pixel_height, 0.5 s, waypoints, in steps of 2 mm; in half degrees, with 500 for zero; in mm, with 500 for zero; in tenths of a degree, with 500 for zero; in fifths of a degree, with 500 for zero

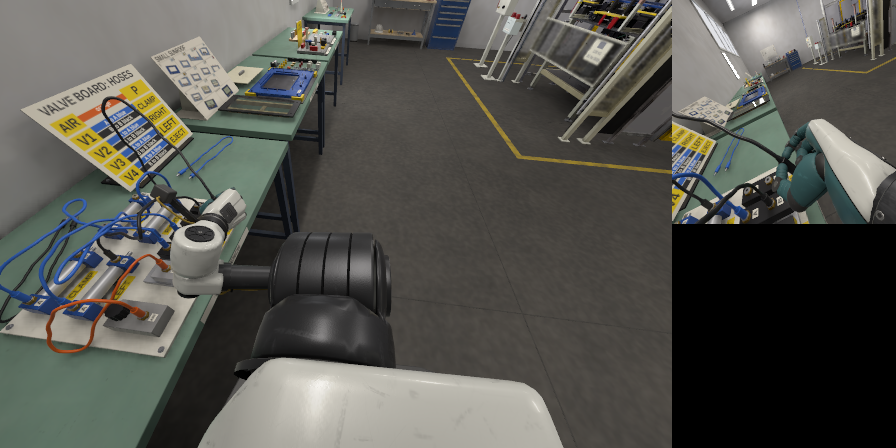R -290 411 424, -65 47 60, 65 -7 76, 2, tips 18 34 106, 19 56 108, 7 45 62, -10 43 56, -22 42 51. Base. Head -85 49. Camera 577, 3 76 65, 100 -4 0

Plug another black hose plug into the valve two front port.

R202212061497495506498t500510495i502491494m500500500r500499500l500500500 B500500500
